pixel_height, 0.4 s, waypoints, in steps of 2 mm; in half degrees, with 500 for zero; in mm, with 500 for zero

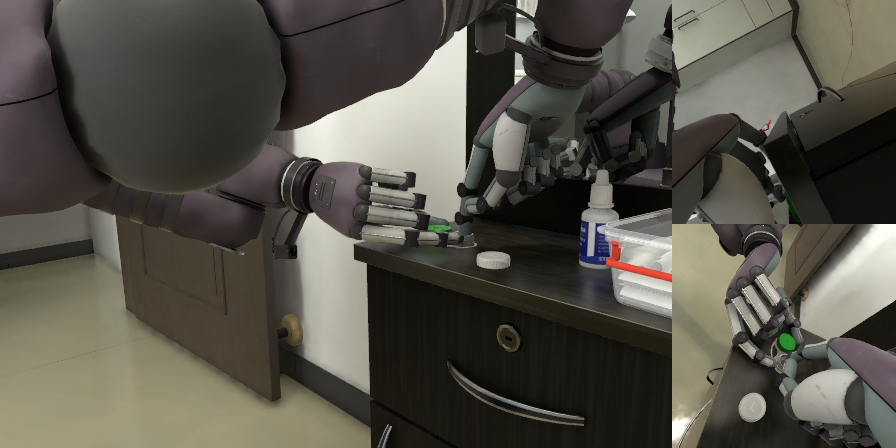R 166 141 564, 5 99 -15, -32 15 94, 0, tips 34 88 106, 30 118 140, 6 31 67, -9 30 62, -21 30 57. L 110 153 645, 98 21 1, -2 3 100, 35, tips 15 -7 139, 15 -78 140, 6 -35 80, -9 -32 70, -22 -32 63. Camera 789, -1 21 98, 100 4 0

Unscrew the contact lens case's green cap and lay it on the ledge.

R518240321497500499500t500500500i498495502m500500500r500500500l500500500 L435231318500498500501t500500500i500500500m501500500r500500500l500500500
